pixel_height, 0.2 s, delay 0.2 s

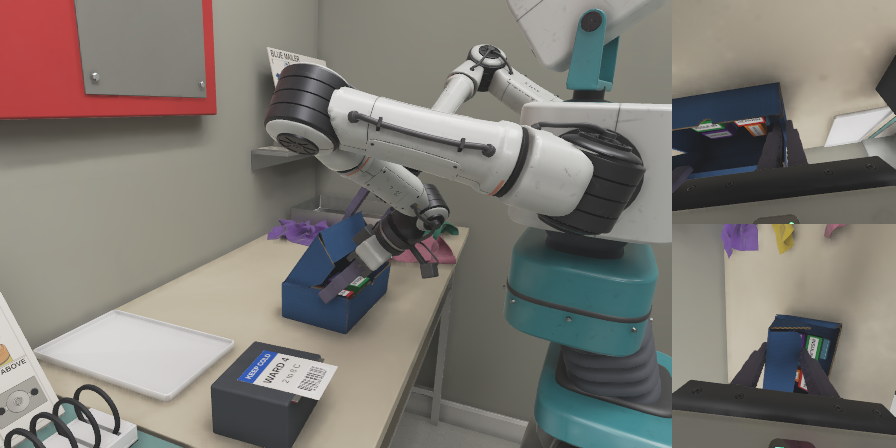R 48 282 937, -48 84 25, 74 54 -39, 57. L -3 353 777, -60 74 30, -45 0 -89, 9. Base. Camera 429, 1 27 96, 100 -3 0

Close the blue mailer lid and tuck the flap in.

R356233151482500466499 L328292076500500500498 B500500500
